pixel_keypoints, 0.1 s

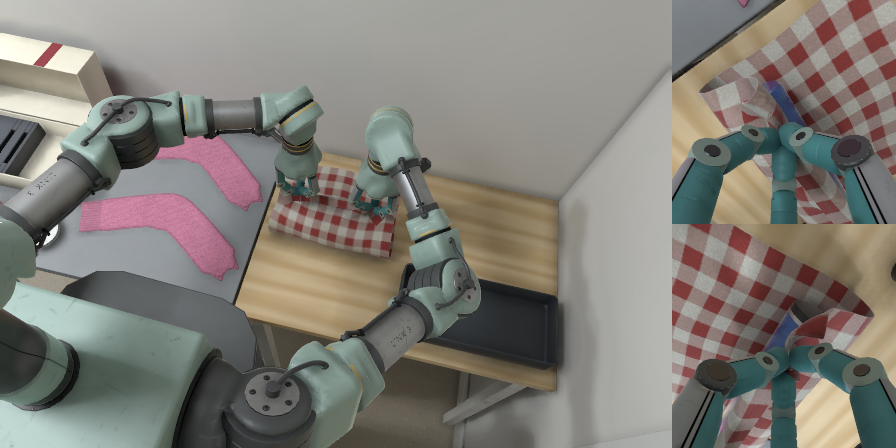R 81 -40 1048, -4 49 87, -25 84 -48, 3, tips 0 -4 146, 8 8 146, -12 6 142. L -79 -78 1063, -4 49 87, 25 -84 48, 0, tips 0 4 147, 3 -8 145, -8 -5 141. Base. Camera 1010, 4 -48 -87

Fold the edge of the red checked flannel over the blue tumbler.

R543429532537470527536479531t500513492i484487489m506497497 L463400532466442530462456528t500486492i487513490m505502497 B500500500
